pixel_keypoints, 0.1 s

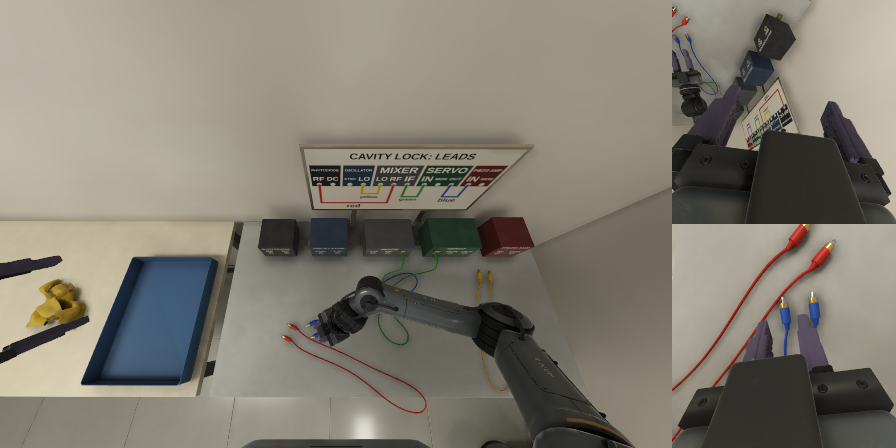R -47 352 730, -41 56 72, -44 -81 38, 32. L -430 109 350, 28 -14 95, -40 -92 -2, 94. Base. Head 0 64. Camera 872, 0 -44 -90

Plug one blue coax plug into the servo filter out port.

R500647504488671503482649503 L102676500 B500500500 E500500
